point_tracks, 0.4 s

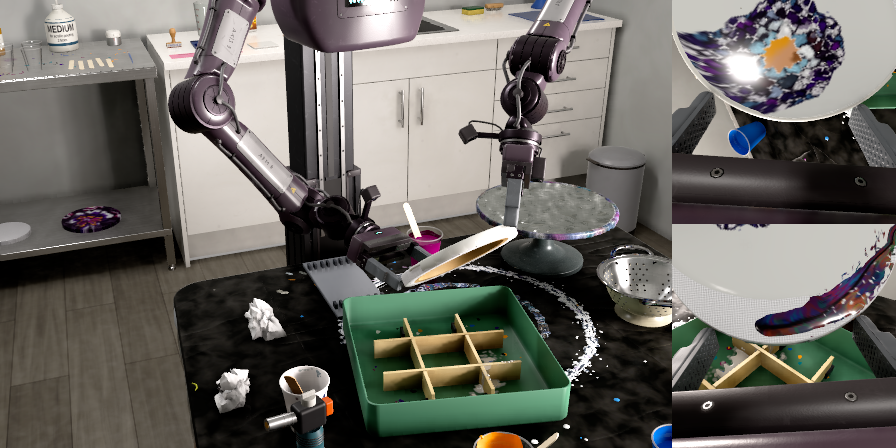R 141 88 1354, 67 48 -57, -70 14 -70, 110. L 283 2 1276, -14 98 -13, 21 16 97, 110. Base. Camera 819, -2 -91 -41
0: (368.5, 239.9, 1.422)
1: (439.7, 267.2, 1.400)
2: (392.7, 281.5, 1.309)
10: (517.6, 152.2, 1.292)
11: (509.4, 229.9, 1.339)
12: (509.9, 217.4, 1.214)
base: (0.000, 0.000, 0.000)

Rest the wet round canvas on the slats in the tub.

0: (372.1, 238.4, 1.418)
1: (444.5, 263.0, 1.398)
2: (398.9, 279.1, 1.305)
10: (512.6, 152.5, 1.290)
11: (504.8, 229.0, 1.343)
12: (502.5, 219.8, 1.218)
